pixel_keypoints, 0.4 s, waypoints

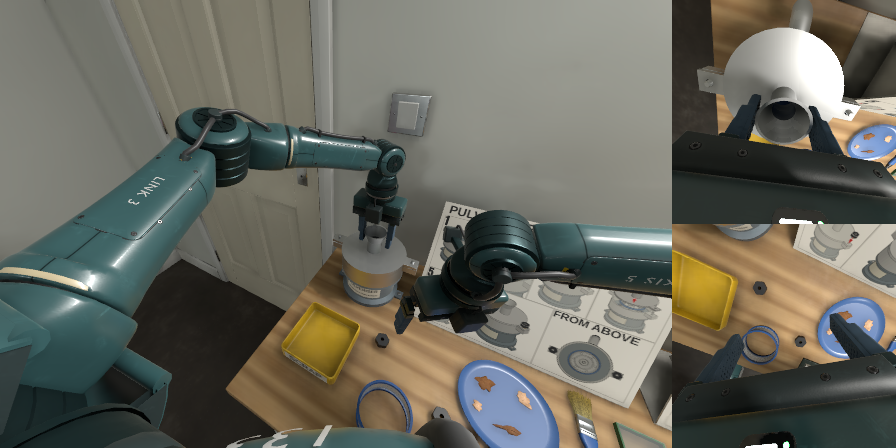R 166 166 407, -3 68 73, 99 -7 11, 110. L 98 37 597, 0 80 60, 88 28 -38, 57. Base. Camera 563, 0 -80 -60

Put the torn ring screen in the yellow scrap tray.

R619581528555638526626627524 L535438465544511473518499468 B500500500
